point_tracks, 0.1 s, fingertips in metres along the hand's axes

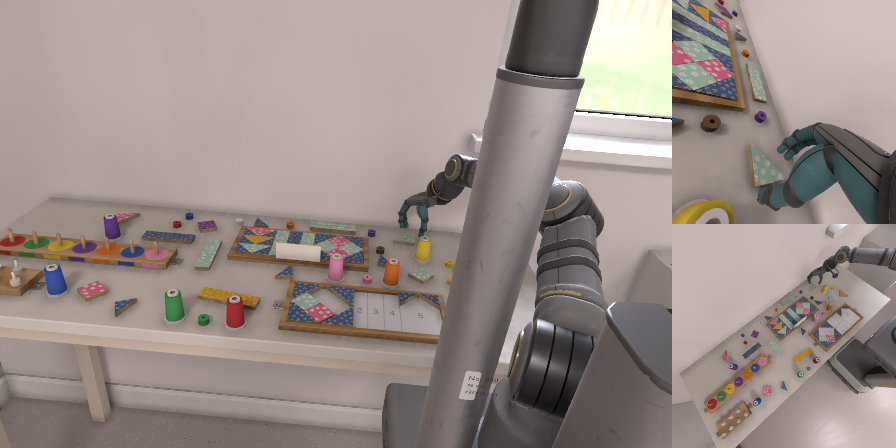R 192 11 1156, -7 89 45, -57 -41 71, 47, tips 13 9 105, 20 69 106, 6 69 105. Base. Camera 567, 7 -89 -46
0: (419.1, 182.9, 1.102)
1: (421.1, 233.0, 1.132)
2: (402.7, 221.8, 1.180)
3 thumb: (0.013, 0.009, 0.105)
4 index: (0.020, 0.069, 0.106)
5 middle: (0.006, 0.069, 0.105)
base: (0.000, 0.000, 0.000)

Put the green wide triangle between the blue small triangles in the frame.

0: (418.0, 185.2, 1.103)
1: (420.3, 235.0, 1.134)
2: (401.6, 223.7, 1.182)
5 middle: (0.006, 0.070, 0.105)
